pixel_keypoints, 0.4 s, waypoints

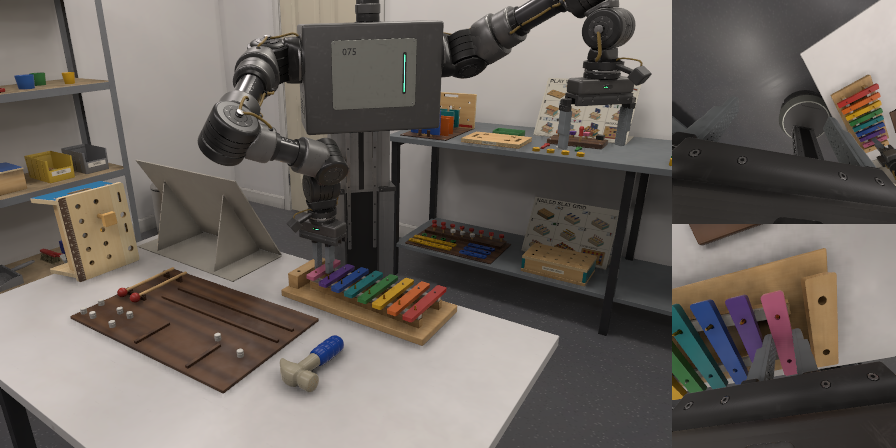R -30 104 1331, 2 93 36, -81 -19 56, 23. L 504 -164 1061, 3 93 36, -99 7 -12, 110. Base. Camera 643, -3 -93 -36

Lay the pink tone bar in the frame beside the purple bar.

R486497502490565506484563497 L762282500 B500500500
